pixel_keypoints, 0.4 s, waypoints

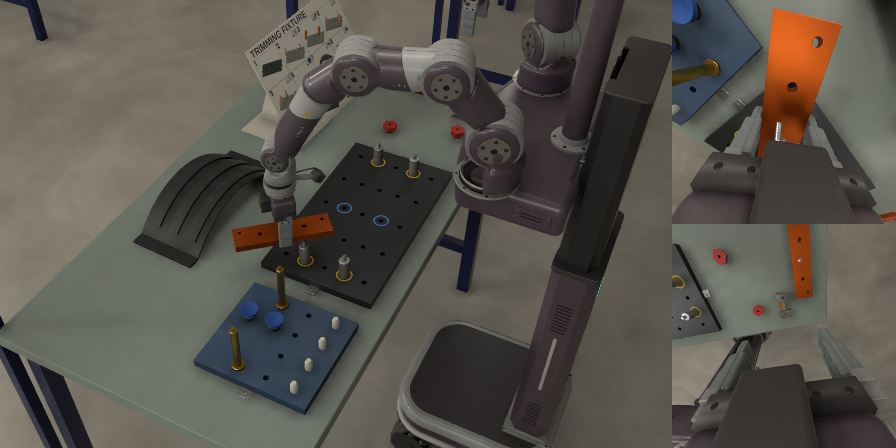R 362 -526 2015, 0 72 70, 45 -62 64, 94. L -119 16 1728, 0 72 70, -25 -68 69, 58. Base. Camera 1320, 0 -72 -69

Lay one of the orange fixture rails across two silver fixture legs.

R643139500630213500644183500 L477454486483500485473530489
